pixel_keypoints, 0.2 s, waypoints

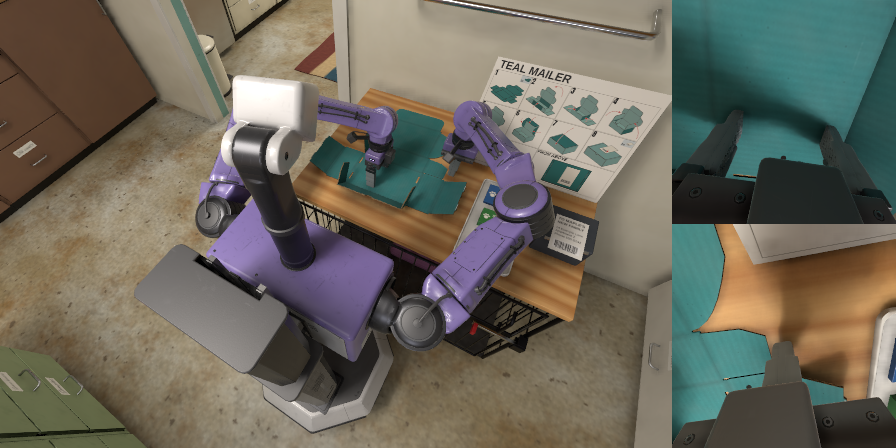R 372 -170 991, 7 52 85, 87 38 -31, 0. L 137 -166 1017, 6 53 85, -52 74 -42, 85. Base. Camera 798, -7 -53 -85

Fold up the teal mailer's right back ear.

R622382516610422514616425514 L542387513532444509548409514 B500500500
